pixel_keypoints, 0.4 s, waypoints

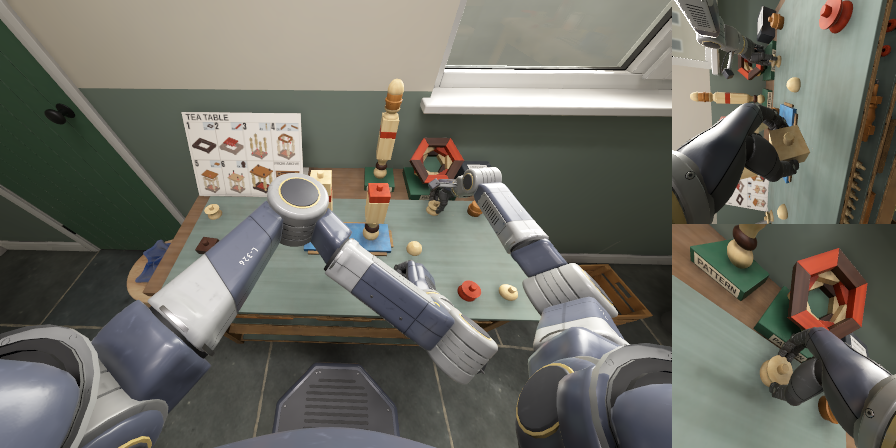R 361 -71 808, 1 62 78, 2 -78 62, 42, tips 15 17 124, 23 75 125, 6 74 125, -10 40 58, -21 40 53. L 140 148 537, -49 23 84, -58 64 -51, 46, tips 15 -16 124, 24 -77 125, 7 -78 125, -9 -41 58, -21 -40 53. Base. Camera 636, 0 -62 -78

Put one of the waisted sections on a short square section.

R611430499600477505597462494t502526494i499486497m500488497r499501500l500501499 L569528460535570470543544462t501474494i499513498m499514497r499499499l500499499 B500500500
